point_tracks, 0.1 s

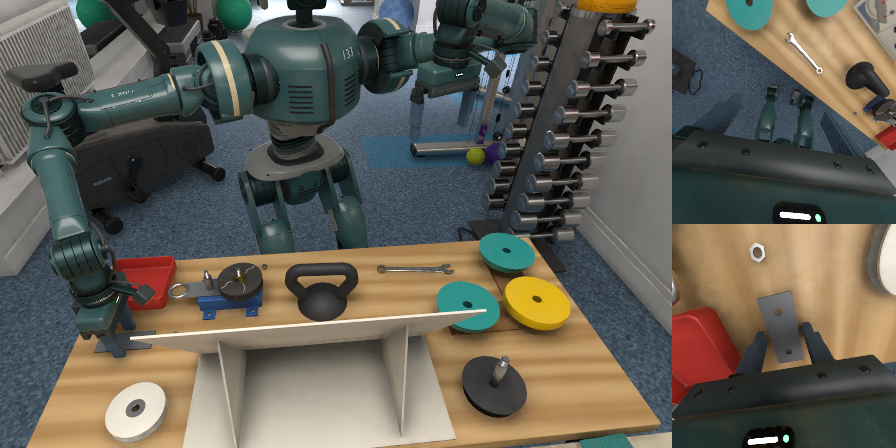R -399 214 752, 0 78 62, 10 62 -78, 50. L 200 -189 776, 0 78 63, -87 31 -38, 110. Base. Camera 655, 0 -77 -63
0: (98.9, 293.9, 0.677)
1: (128.3, 321.9, 0.779)
2: (116.5, 353.2, 0.724)
10: (449.9, 61.7, 0.700)
11: (411.6, 132.9, 0.751)
12: (463.7, 118.6, 0.800)
base: (0.000, 0.000, 0.000)

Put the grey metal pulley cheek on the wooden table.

0: (98.4, 293.2, 0.676)
1: (127.9, 321.1, 0.778)
2: (116.1, 352.7, 0.723)
10: (449.9, 61.7, 0.700)
11: (411.6, 132.9, 0.751)
12: (463.7, 118.5, 0.800)
